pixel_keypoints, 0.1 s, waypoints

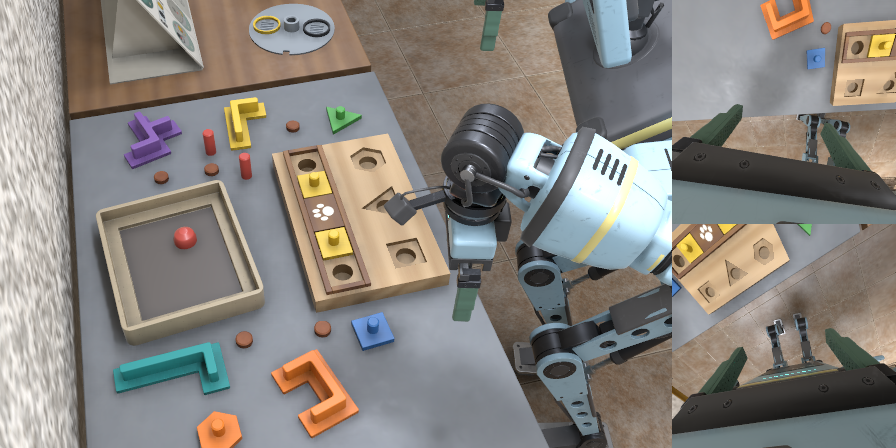R 230 -316 1221, 0 66 75, 4 -75 66, 110. L 151 59 972, 0 66 75, 4 -75 66, 110. Base. Camera 1022, 0 -66 -75

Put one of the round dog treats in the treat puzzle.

hold
